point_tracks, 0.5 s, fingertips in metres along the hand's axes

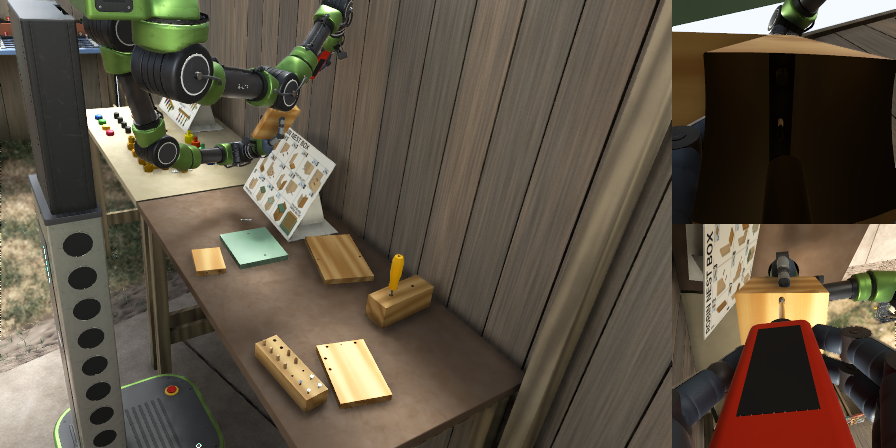R -84 -483 1699, -57 67 48, -57 10 -82, 35, tips 0 -27 144, 12 25 145, -12 25 146. L -188 -351 1785, 56 -68 -48, 59 73 -35, 11, tips 0 12 144, 12 -17 146, -12 -15 146. Base. Camera 1781, 11 -87 -48
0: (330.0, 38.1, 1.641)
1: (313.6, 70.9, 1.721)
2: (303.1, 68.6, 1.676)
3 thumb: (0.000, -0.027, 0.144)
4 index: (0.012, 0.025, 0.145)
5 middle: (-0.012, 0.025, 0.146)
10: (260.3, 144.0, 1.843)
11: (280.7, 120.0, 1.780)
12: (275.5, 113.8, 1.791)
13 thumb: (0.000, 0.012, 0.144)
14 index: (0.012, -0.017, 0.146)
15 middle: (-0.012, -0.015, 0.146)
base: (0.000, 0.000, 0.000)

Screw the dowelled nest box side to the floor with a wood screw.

0: (327.2, 42.8, 1.649)
1: (309.4, 74.9, 1.722)
2: (301.6, 73.1, 1.689)
3 thumb: (0.000, 0.015, 0.121)
4 index: (0.012, -0.007, 0.132)
5 middle: (-0.012, -0.009, 0.131)
10: (262.4, 140.3, 1.837)
11: (281.7, 115.2, 1.774)
12: (278.3, 111.1, 1.781)
13 thumb: (0.000, -0.024, 0.117)
14 index: (0.012, 0.017, 0.128)
15 middle: (-0.012, 0.017, 0.128)
